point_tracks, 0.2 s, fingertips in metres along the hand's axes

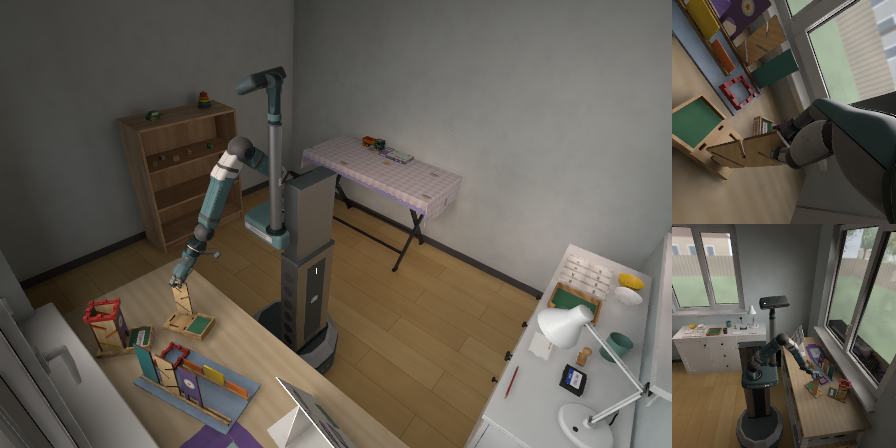R -627 242 1468, -41 73 55, -32 45 -83, 1, tips 15 37 124, 22 52 126, 4 54 125. Base. Camera 1284, 8 -82 -56
0: (183.9, 263.4, 1.402)
1: (180.4, 281.9, 1.477)
2: (176.8, 285.0, 1.459)
3 thumb: (0.015, 0.037, 0.124)
4 index: (0.022, 0.052, 0.126)
5 middle: (0.004, 0.054, 0.125)
base: (0.000, 0.000, 0.000)

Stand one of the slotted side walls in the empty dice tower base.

0: (184.2, 264.7, 1.405)
1: (180.5, 283.1, 1.479)
2: (177.1, 286.1, 1.463)
3 thumb: (0.017, 0.053, 0.118)
4 index: (0.020, 0.040, 0.121)
5 middle: (0.004, 0.050, 0.123)
